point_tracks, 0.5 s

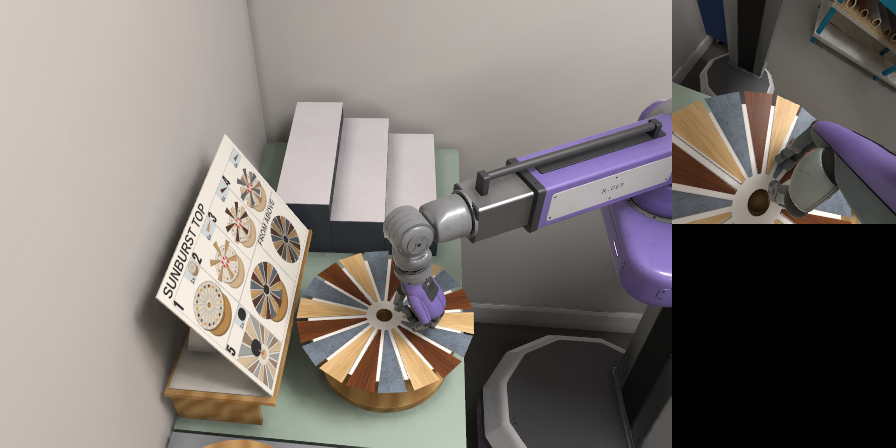R 136 167 1189, -38 49 78, 80 60 2, 22, tips 15 29 122, 24 67 123, 6 66 123, -8 32 79, -18 32 71. Base. Camera 1109, -4 -72 -69
0: (439.9, 285.5, 1.095)
1: (398.3, 305.0, 1.189)
2: (416.2, 318.4, 1.190)
3: (0.015, 0.029, 0.122)
4: (0.024, 0.067, 0.123)
5: (0.006, 0.066, 0.123)
6: (-0.008, 0.032, 0.079)
7: (-0.018, 0.032, 0.071)
base: (0.000, 0.000, 0.000)

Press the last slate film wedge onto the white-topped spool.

0: (450.4, 290.0, 1.089)
1: (407.3, 308.9, 1.182)
2: (425.4, 322.6, 1.183)
4: (0.024, 0.067, 0.124)
6: (-0.008, 0.031, 0.078)
